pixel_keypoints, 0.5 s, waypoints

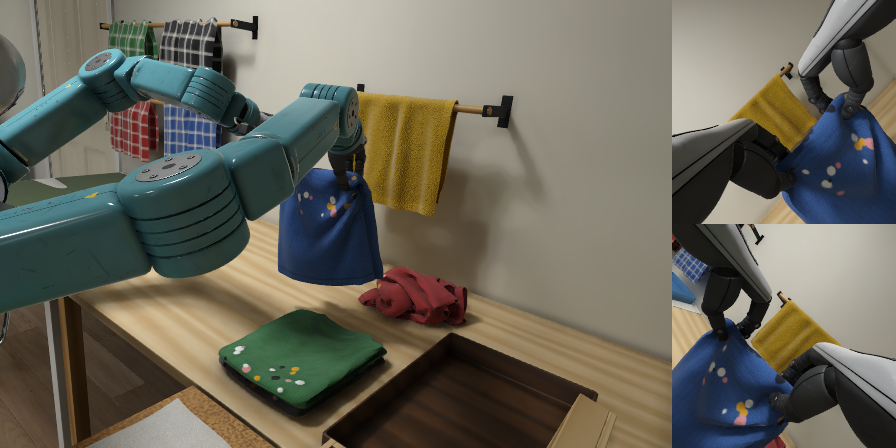R 23 -73 824, 6 76 65, 33 -63 70, 4, tips 19 40 122, 21 60 125, 5 58 124. L -75 -100 886, 23 81 54, -69 53 -49, 4, tips 13 -39 123, 22 -58 125, 4 -58 126. Base. Camera 462, 8 -96 -28

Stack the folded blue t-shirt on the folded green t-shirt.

R508347501510441503513433499t498516493i500486495m500495498 L441333501457424502464417499t504480492i498514494m500508496 B492489452
